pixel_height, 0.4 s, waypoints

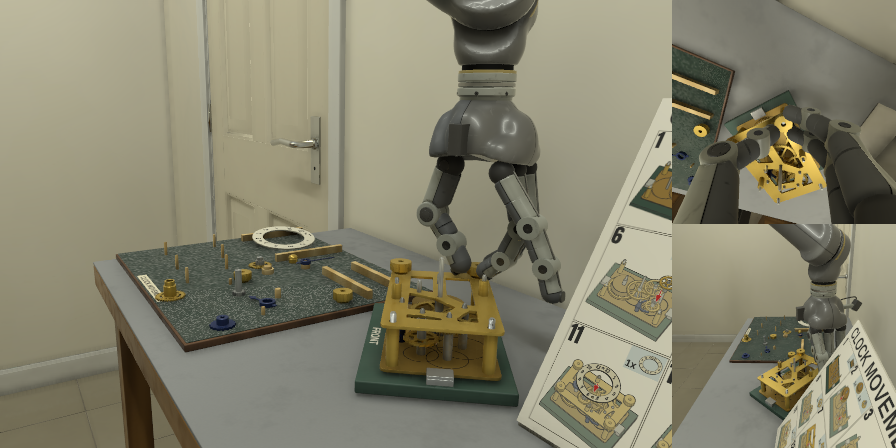R 157 179 607, 0 100 0, 77 0 -63, 8, tips 0 -17 174, 30 7 177, 0 14 177, -30 97 176. Base. Camera 267, 0 22 97, 100 -1 0

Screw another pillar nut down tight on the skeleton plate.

R471258088500533500492t500518491i500486494m500481492r500498500 B500500500
